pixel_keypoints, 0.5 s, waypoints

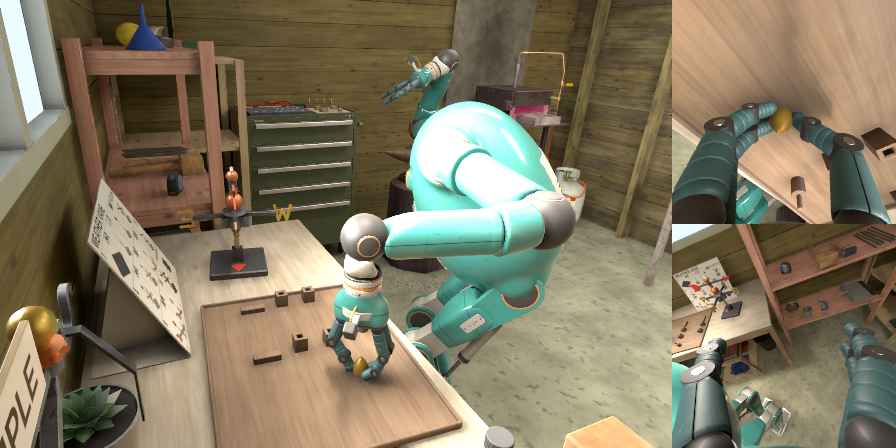R 192 -431 1514, -83 55 -9, -22 -17 96, 126, tips 0 -75 146, 12 74 147, -12 74 147. L 38 238 753, -2 93 37, -94 -14 30, 15, tips 0 15 145, 12 -16 146, -12 -18 146. Base. Camera 525, 2 -93 -37

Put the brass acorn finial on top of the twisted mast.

R584281499563305499549312499 L524561487511657478523661486t500480490i500516493m500517494 B500500500
